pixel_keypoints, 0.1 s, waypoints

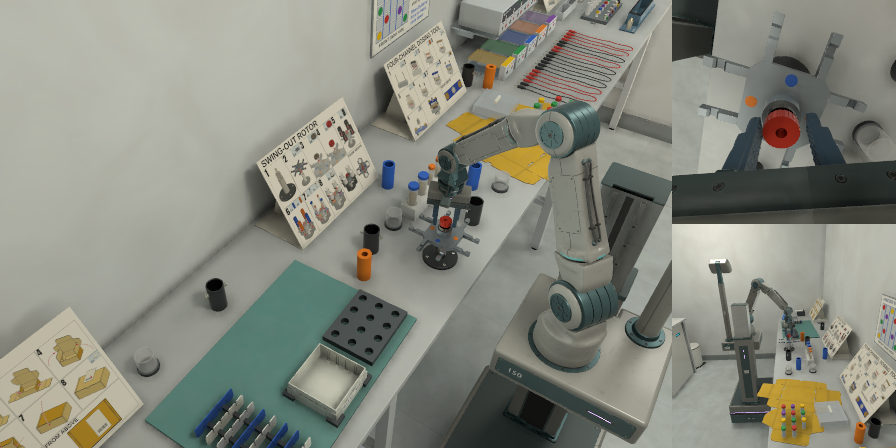R 303 -8 1653, 1 72 70, -97 -15 17, 43. Base. Camera 2083, -1 -72 -69

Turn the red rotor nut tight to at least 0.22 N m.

R612445500618494504596495496
